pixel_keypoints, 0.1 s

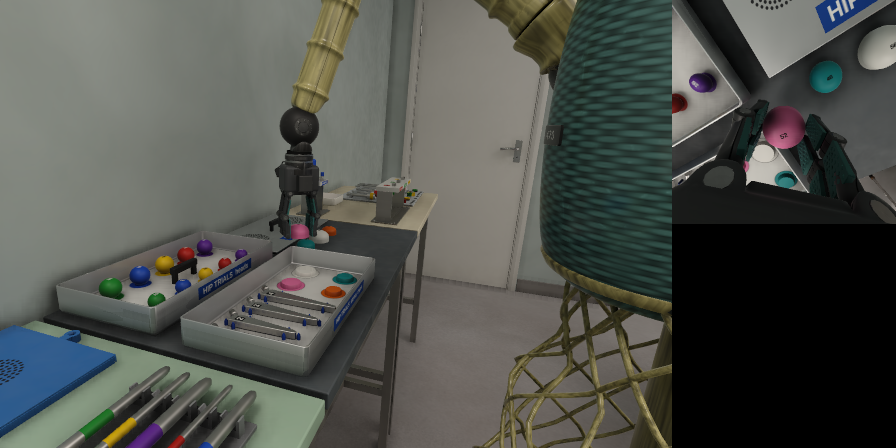R -89 9 907, -4 97 25, 91 -7 40, 50. Base. Camera 320, 4 -97 -25

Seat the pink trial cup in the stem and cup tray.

R460421450446501458473500446 B500500500
